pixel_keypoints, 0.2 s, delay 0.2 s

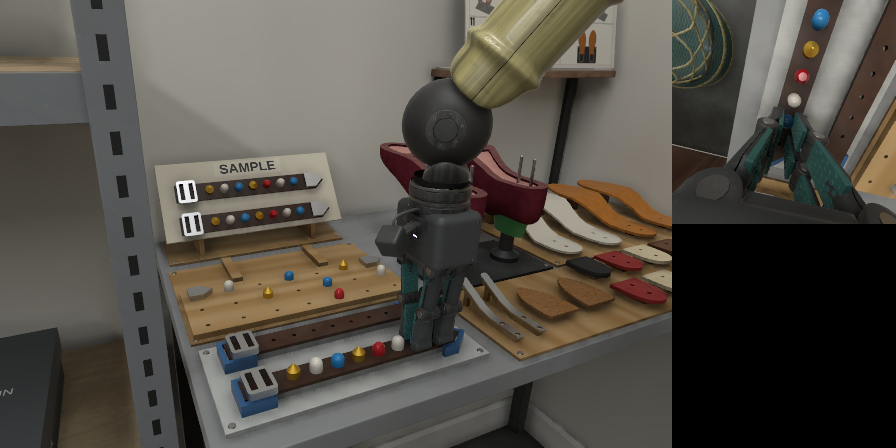R 105 118 550, -2 94 34, -42 -32 85, 12. Camera 325, 2 -94 -35

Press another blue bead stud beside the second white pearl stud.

R598507501602670486577636515
